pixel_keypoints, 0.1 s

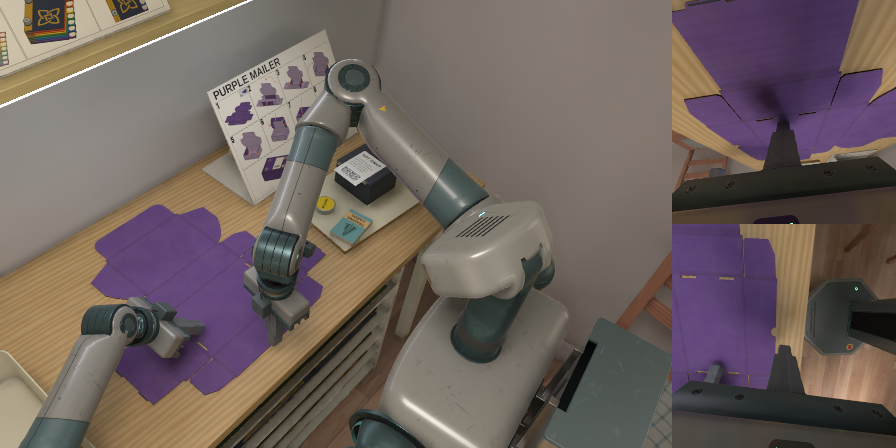R -120 222 1191, -9 68 73, 70 57 -44, 0. L -286 212 1243, 34 17 93, -77 -52 38, 0. Base. Camera 1097, 10 -68 -73

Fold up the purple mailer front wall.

R433638513429682513437696510 L326659510357654510366665508
